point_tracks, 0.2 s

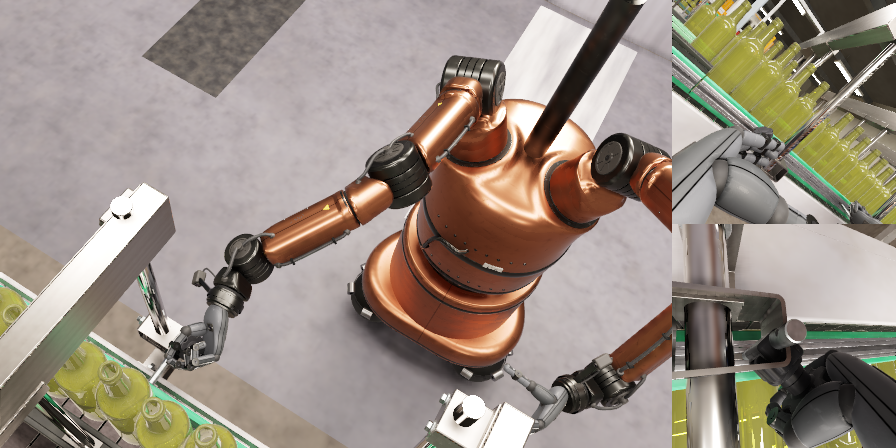R -270 221 1121, -76 31 -58, 28 95 14, 0, tips 14 33 99, 15 42 99, 5 37 56, -9 35 47. L 275 283 1126, -92 -38 -7, 30 -82 48, 81, tips 13 10 103, 18 -89 104, 3 -89 105, -11 -90 102. Camera 2102, 10 -48 -87
0: (231.1, 329.3, 1.190)
1: (167.0, 353.1, 1.120)
2: (170.9, 364.4, 1.122)
3: (0.014, 0.033, 0.099)
4: (0.015, 0.042, 0.099)
5: (0.005, 0.037, 0.056)
6: (-0.009, 0.035, 0.047)
10: (568.8, 422.7, 1.135)
11: (508.5, 367.9, 1.151)
12: (497.2, 426.0, 1.102)
13: (0.013, 0.010, 0.103)
14: (0.018, -0.089, 0.104)
15: (0.003, -0.089, 0.105)
16: (-0.011, -0.090, 0.102)

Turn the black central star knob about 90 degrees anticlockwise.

0: (219.3, 325.1, 1.192)
1: (156.2, 353.7, 1.122)
2: (160.9, 364.6, 1.126)
3: (0.016, 0.053, 0.091)
4: (0.019, 0.023, 0.089)
5: (0.005, 0.037, 0.054)
10: (568.7, 422.7, 1.135)
11: (508.4, 367.9, 1.151)
12: (497.1, 426.1, 1.102)
